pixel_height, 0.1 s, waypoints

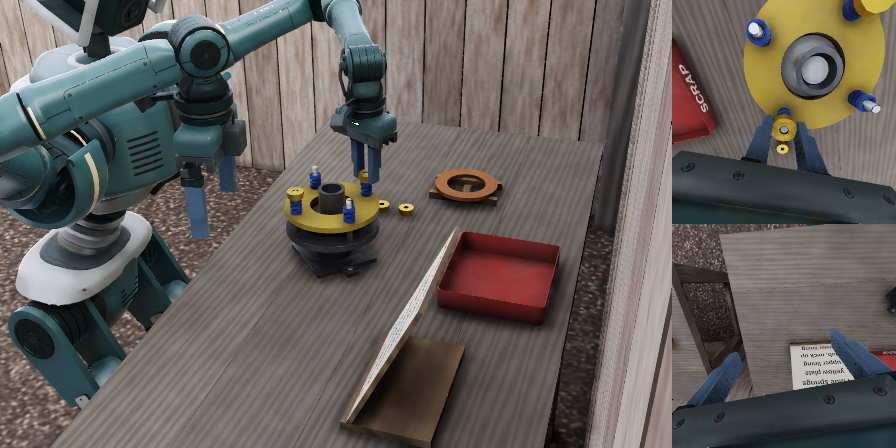R -169 549 980, -1 100 0, 18 1 98, 110. L 35 743 1430, 0 100 0, -69 0 73, 27. Base. Camera 898, -1 51 86, 100 3 0

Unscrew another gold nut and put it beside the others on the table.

R214204349502500499500 L366172155499468501473 B500500500
